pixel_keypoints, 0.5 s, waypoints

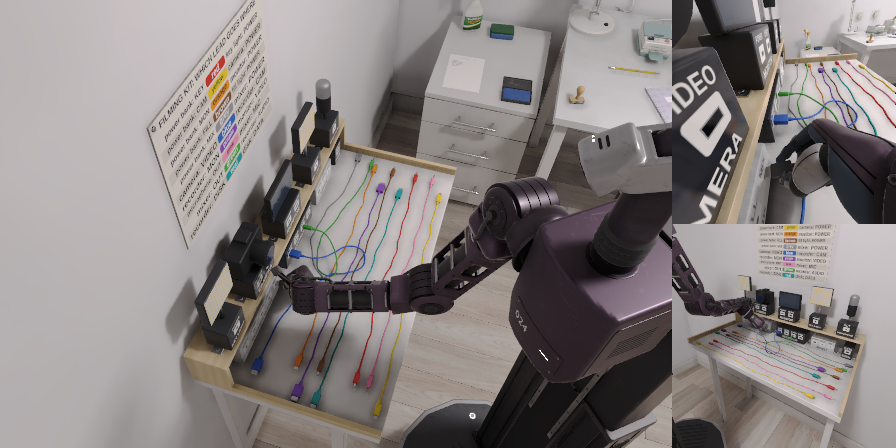R -126 141 1443, -63 27 73, 55 -52 66, 0, tips 2 32 102, 14 50 105, 6 38 53, -9 35 48, -18 35 43. Base. Camera 2048, 0 -62 -78

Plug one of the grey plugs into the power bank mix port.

R475565503442588498447582499t515531483i506465478m500500500r500500500l501499501 B500500500
